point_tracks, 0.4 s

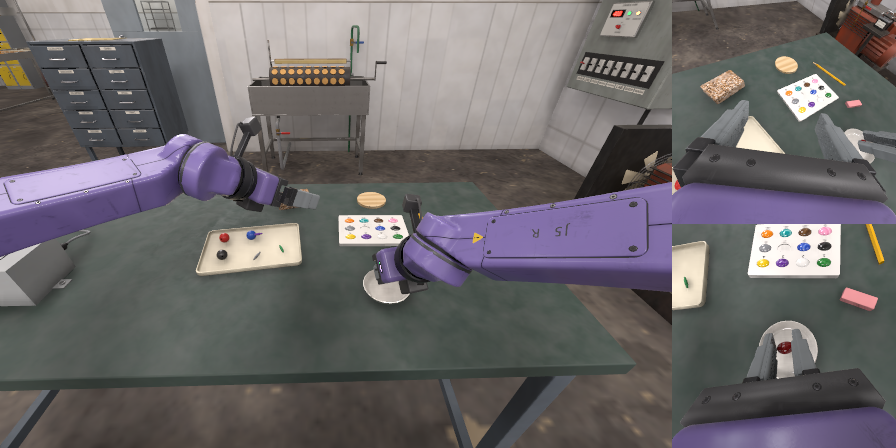R 97 88 546, -15 28 95, 97 -14 20, 24. L -85 -62 582, 54 8 84, 77 37 -52, 94. Base. Camera 435, 0 -82 -58
0: (412.6, 259.5, 0.433)
1: (375.7, 271.8, 0.542)
2: (397.5, 267.9, 0.551)
10: (244.9, 179.9, 0.481)
11: (313.3, 201.2, 0.552)
12: (273.9, 183.5, 0.612)
base: (0.000, 0.000, 0.000)

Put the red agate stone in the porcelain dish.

0: (411.3, 267.8, 0.439)
1: (375.8, 278.4, 0.548)
2: (396.1, 274.6, 0.557)
10: (244.9, 179.9, 0.481)
11: (313.2, 201.2, 0.552)
12: (273.9, 183.6, 0.612)
